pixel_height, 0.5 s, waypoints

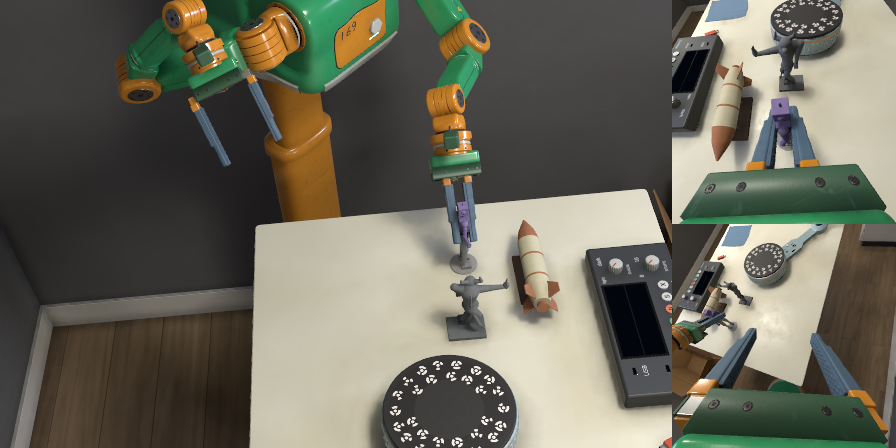R -244 1073 1200, 37 73 -57, -93 26 -26, 80. L 90 1263 1150, 7 64 -76, -100 1 -8, 16. Camera 1353, -7 72 69, 100 10 0

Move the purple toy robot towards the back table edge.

R249145280500500500500 L464230104500500500496
